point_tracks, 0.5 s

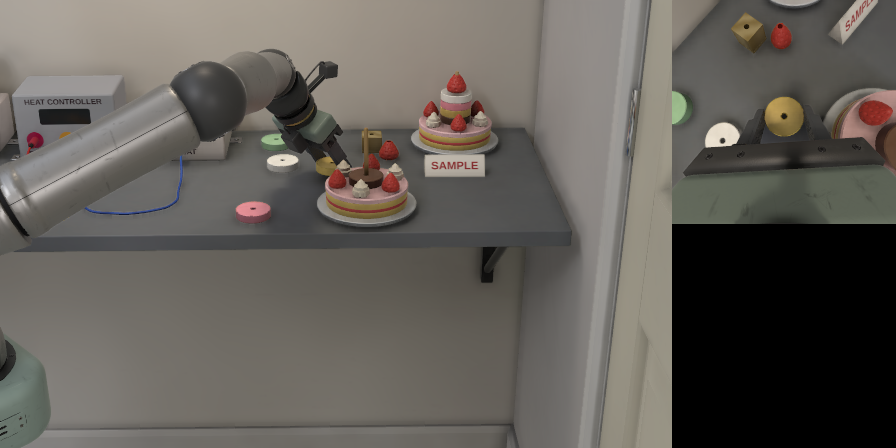R -8 -108 1850, 42 58 70, 68 31 -67, 54. Camera 733, -1 -90 -43
0: (299.4, 115.0, 1.766)
1: (316.1, 154.5, 1.874)
2: (345.2, 166.0, 1.825)

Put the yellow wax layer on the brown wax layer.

0: (281.5, 80.8, 1.673)
1: (307.0, 125.3, 1.777)
2: (331.4, 137.9, 1.723)
